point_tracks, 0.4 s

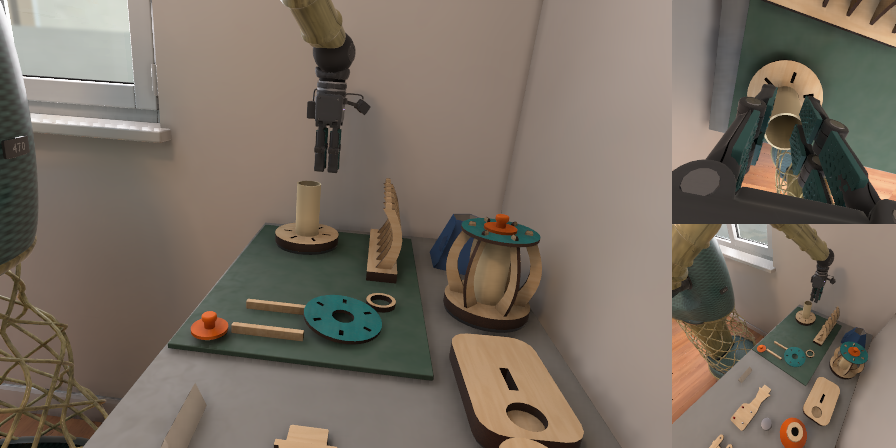R -20 -138 964, -7 94 32, -10 32 -94, 26. Camera 389, 7 -94 -32
0: (329.7, 106.1, 0.925)
1: (327.5, 159.5, 0.985)
2: (324.9, 163.2, 0.942)

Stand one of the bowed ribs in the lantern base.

0: (379.6, 104.7, 0.951)
1: (374.6, 156.8, 1.011)
2: (374.2, 160.2, 0.970)
